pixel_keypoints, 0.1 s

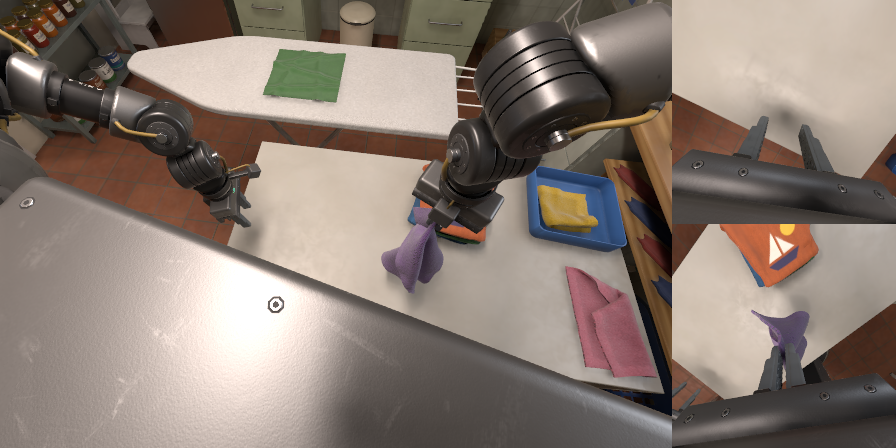R 178 -5 512, 4 37 93, 80 55 -25, 6. L -229 -25 733, 18 41 89, 14 89 -44, 44. Base. Camera 1528, 0 -44 -90

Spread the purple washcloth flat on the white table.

R615442502582484503600495504 L384447500 B500500500
